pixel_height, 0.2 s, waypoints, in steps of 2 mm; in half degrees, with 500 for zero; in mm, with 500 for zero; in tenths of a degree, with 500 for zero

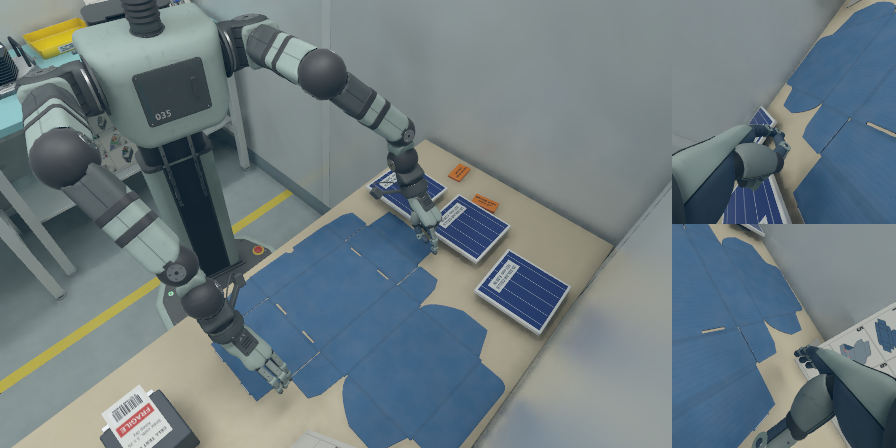R -138 835 352, -7 100 5, 84 9 -53, 81, tips 13 -31 89, 18 110 90, 3 111 90, -11 111 87. L 222 837 671, 3 100 -4, -65 5 76, 0, tips 28 -66 79, 24 -93 102, 4 -34 54, -9 -32 49. Base. Camera 1710, 1 76 65, 100 -2 0

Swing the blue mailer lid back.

R259364424500500500500t499500500i500500500m500500500r500501500 L419242424i500500500m500500500r500500500
